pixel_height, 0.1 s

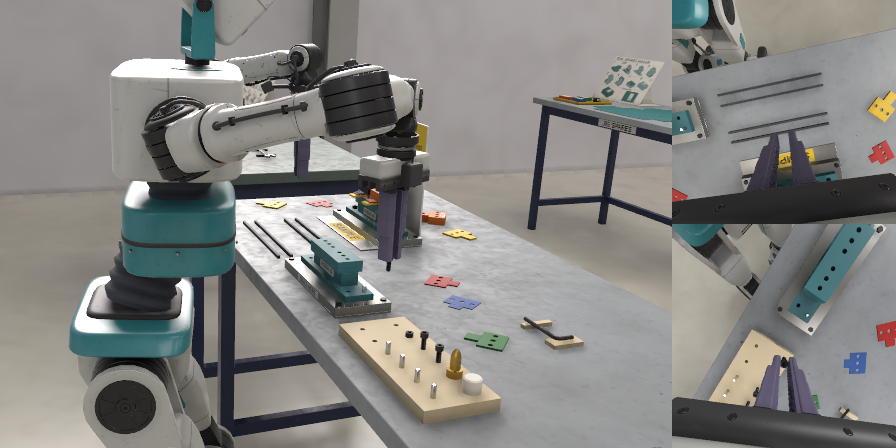R 110 408 1255, 0 100 0, 68 0 73, 12. L -62 393 1779, 0 100 0, -32 0 95, 17. Base. Camera 546, 1 28 96, 100 -5 0

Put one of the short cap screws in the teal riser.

R374236150500458500488 L300171152500500500500 B500500500
